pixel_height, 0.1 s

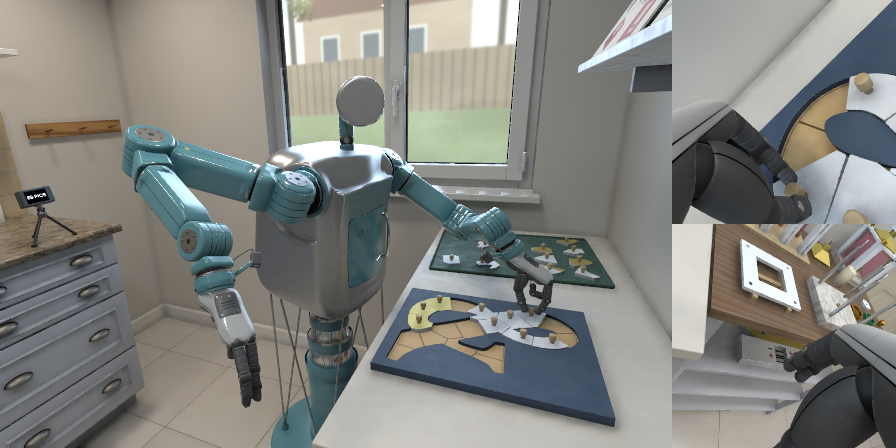R -171 405 545, -4 100 3, 49 5 -87, 96, tips 15 -12 123, 21 106 124, 4 106 125. L 452 484 854, 0 100 0, -90 0 43, 5, tips 15 -33 124, 16 -61 126, 7 -45 65. Base. Camera 527, -1 28 96, 100 4 0

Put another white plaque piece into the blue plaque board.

R241371122 L532302056500500500504t500503500i499498500m500500501 B500500500
